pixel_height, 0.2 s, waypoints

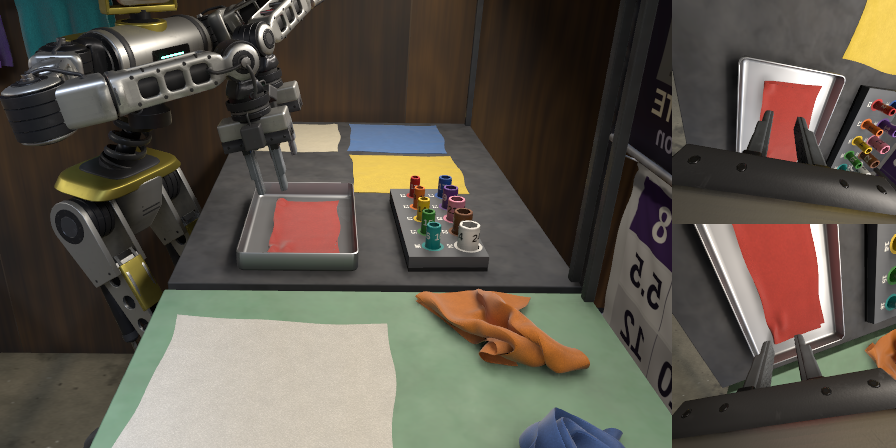R -102 385 986, 23 97 0, 97 -23 -3, 28. L -97 383 1166, 23 97 0, 97 -23 -3, 28. Base. Camera 507, 1 42 91, 100 -1 0

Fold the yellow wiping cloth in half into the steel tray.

R307174127500508505507 L326141130503516511506 B500500500
